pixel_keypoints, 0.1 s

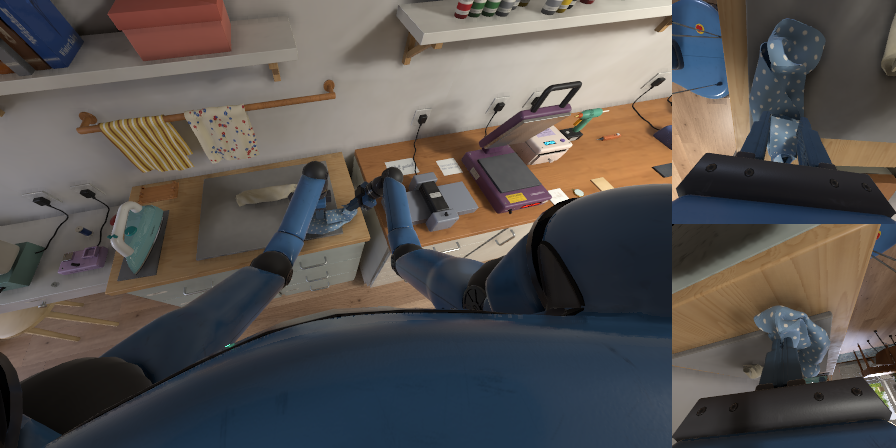R 59 -70 932, -61 40 68, 5 88 -48, 3. L -64 -52 883, -1 46 89, -11 -88 45, 38. Base. Camera 1710, 0 -48 -88

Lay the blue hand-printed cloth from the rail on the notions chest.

R535452502513472497513475503 L490455535490472530491489530 B500500500
